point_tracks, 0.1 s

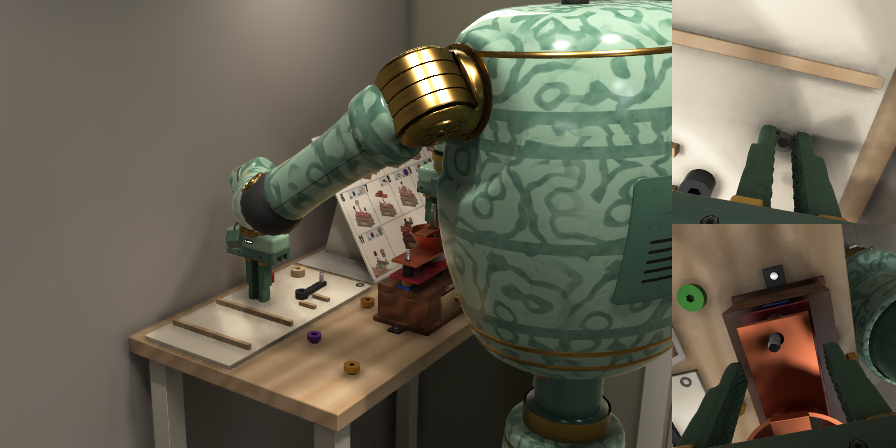R 202 17 1712, 0 94 34, 81 20 -56, 59. L -139 125 1730, 0 95 33, -81 -19 56, 14. Base. Camera 697, 0 -95 -32
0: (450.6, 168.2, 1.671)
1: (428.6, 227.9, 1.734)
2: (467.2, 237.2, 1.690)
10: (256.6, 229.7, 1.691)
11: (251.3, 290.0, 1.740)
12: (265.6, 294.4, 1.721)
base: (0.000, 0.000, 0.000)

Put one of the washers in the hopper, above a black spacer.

0: (450.5, 168.1, 1.672)
1: (428.5, 227.8, 1.735)
2: (467.1, 237.1, 1.690)
10: (256.3, 230.0, 1.691)
11: (253.9, 291.1, 1.736)
12: (262.4, 293.7, 1.725)
